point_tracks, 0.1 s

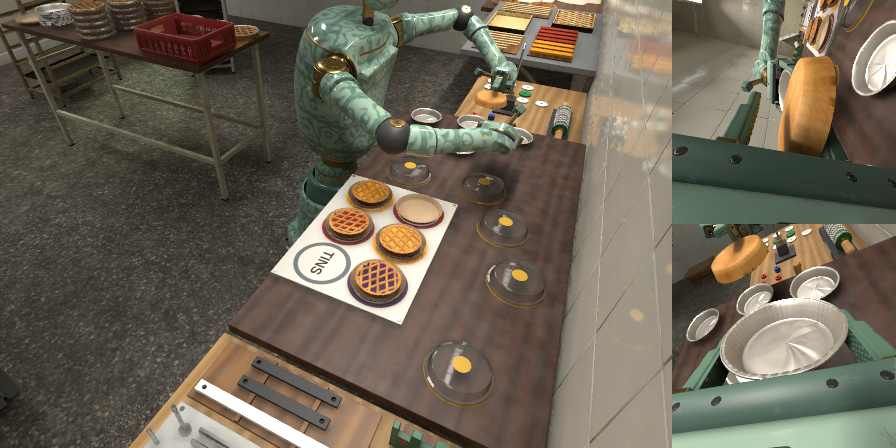R 508 -287 1331, 34 -29 90, 89 41 -21, 106. L 533 -435 1451, -44 59 -68, 0 76 66, 50. Base. Camera 790, 0 -75 -66
0: (498.4, 134.5, 1.224)
1: (479.0, 123.3, 1.344)
2: (518.1, 138.0, 1.318)
10: (498.8, 81.7, 1.532)
11: (489.8, 104.3, 1.474)
12: (494.7, 84.6, 1.428)
base: (0.000, 0.000, 0.000)

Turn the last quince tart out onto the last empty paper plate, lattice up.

0: (505.6, 133.7, 1.246)
1: (482.6, 132.1, 1.376)
2: (523.6, 139.3, 1.343)
10: (498.5, 81.5, 1.540)
11: (489.9, 103.5, 1.481)
12: (494.5, 84.9, 1.437)
